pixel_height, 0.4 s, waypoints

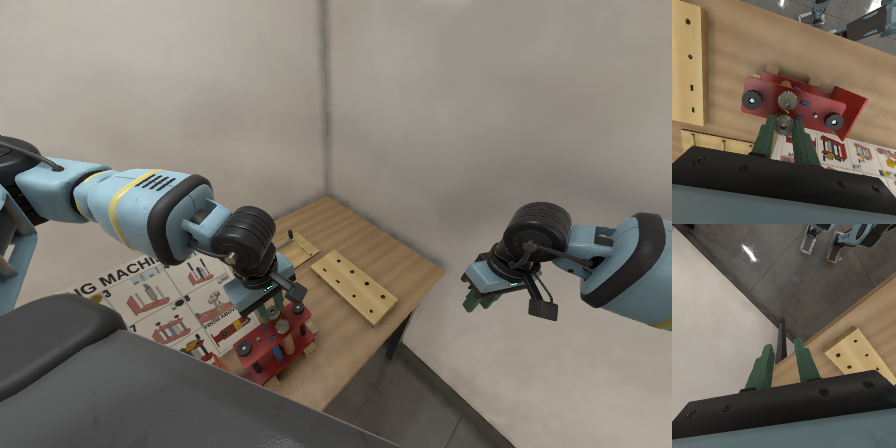R 297 434 247, -1 100 1, -98 -1 -21, 28. L -131 436 232, 0 100 -1, -71 -1 -71, 24. Base. Camera 615, 0 65 76, 100 0 0

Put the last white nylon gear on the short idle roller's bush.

L273311172500500500489 B500500500
